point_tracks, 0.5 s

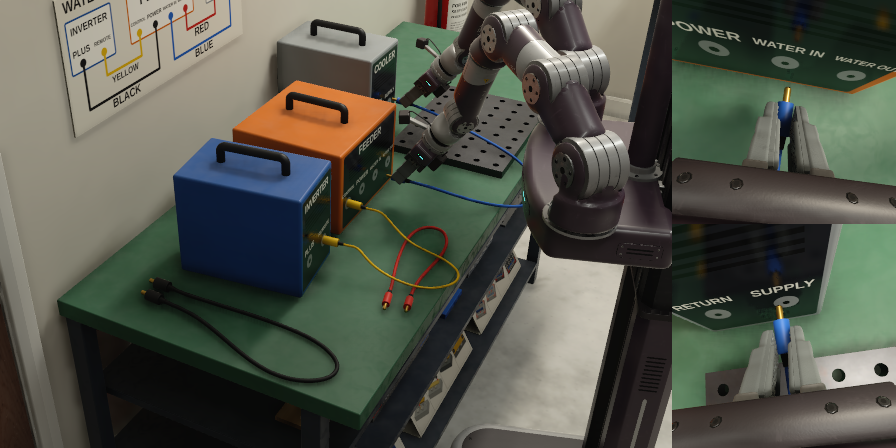R 186 -325 2386, -61 46 65, 45 -48 76, 14. L 148 -112 2087, -53 53 67, 45 -49 75, 14. Base. Camera 2019, 2 -83 -55
0: (437.7, 72.6, 2.308)
1: (403.8, 101.0, 2.373)
2: (408.9, 96.0, 2.399)
10: (431.3, 142.8, 2.007)
11: (402.9, 170.4, 2.100)
12: (397.0, 177.2, 2.074)
base: (0.000, 0.000, 0.000)

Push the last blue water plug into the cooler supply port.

0: (437.6, 72.9, 2.305)
1: (404.8, 100.3, 2.375)
2: (407.7, 97.4, 2.390)
10: (430.9, 144.0, 2.005)
11: (401.3, 172.9, 2.092)
12: (397.8, 176.9, 2.077)
